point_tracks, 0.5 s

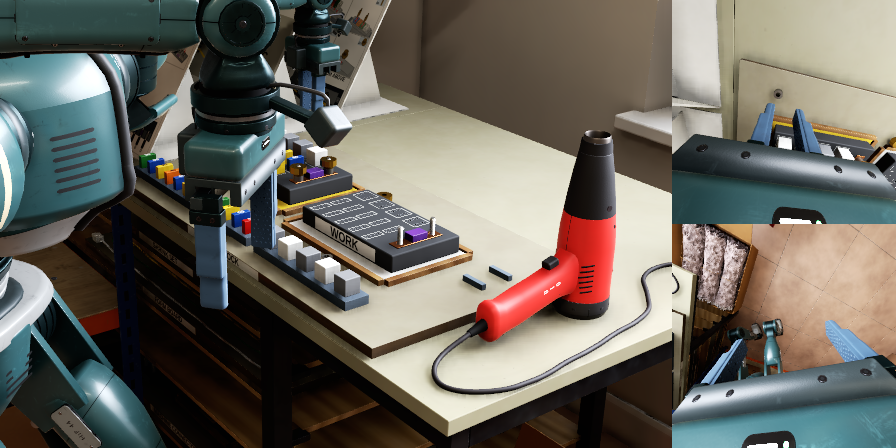R -80 31 933, -1 92 40, -26 38 -89, 110. L -45 -215 2042, -2 92 39, 59 33 -74, 27. Base. Camera 1491, 1 -92 -40
0: (235.3, 123.1, 0.885)
1: (264.0, 230.3, 0.991)
2: (210.8, 294.6, 0.875)
10: (311.2, 40.0, 1.995)
11: (317.7, 108.0, 2.024)
12: (303.1, 101.7, 2.059)
base: (0.000, 0.000, 0.000)

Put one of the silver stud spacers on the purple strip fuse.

10: (309.9, 62.4, 2.020)
11: (316.5, 129.2, 2.050)
12: (302.1, 122.5, 2.084)
